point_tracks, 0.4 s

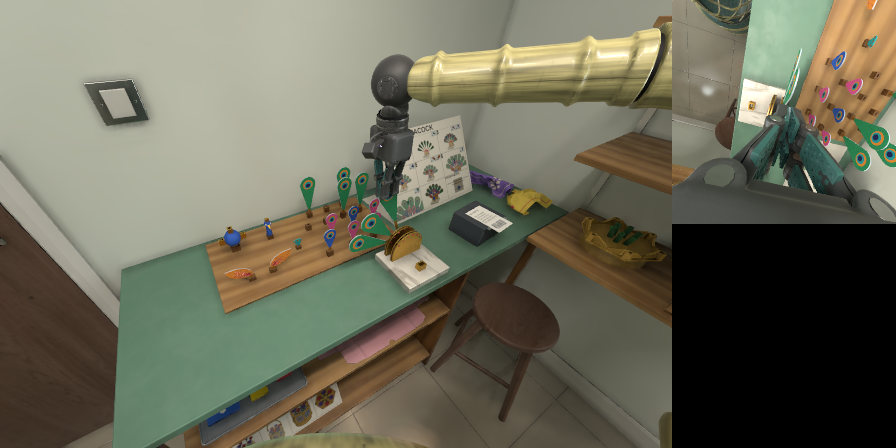R 122 -83 644, 6 76 64, -50 -53 68, 2. Base. Head 0 39. Camera 596, 0 -78 -63
0: (389.8, 139.6, 0.566)
1: (389.3, 190.3, 0.636)
2: (383.5, 186.2, 0.651)
base: (0.000, 0.000, 0.000)
head: (-0.002, 0.679)

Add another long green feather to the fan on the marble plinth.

0: (389.9, 141.2, 0.569)
1: (389.2, 191.3, 0.639)
2: (383.9, 187.5, 0.653)
